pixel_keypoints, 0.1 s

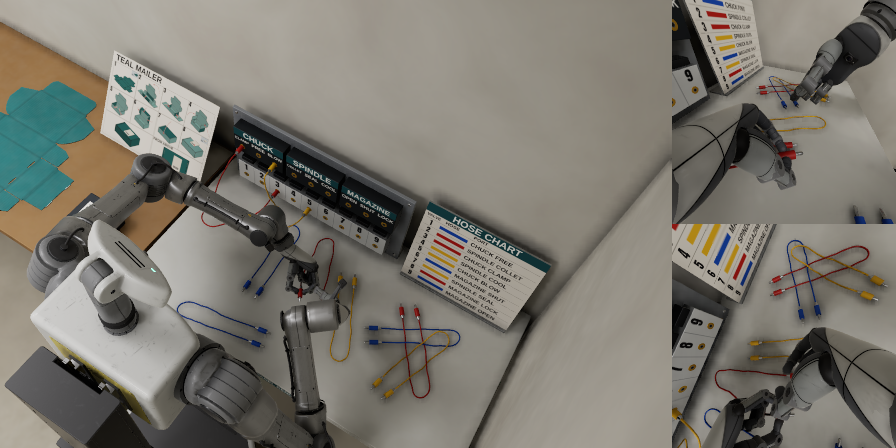R -28 199 1759, -38 -37 85, 62 58 53, 11, tips 16 31 122, 18 70 123, 7 47 80, -11 43 71. L -103 201 1824, -13 94 31, -99 -10 -10, 1, tips 18 -38 121, 19 -62 122, 7 -48 68, -11 -46 60. Base. Camera 1715, 8 -54 -84

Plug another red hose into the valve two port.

R505636500486601501491608499t500500500i500500500m500500500r500500499 L458526489455585487459585488t501488496i502511495m500500500r500500500 B500500500
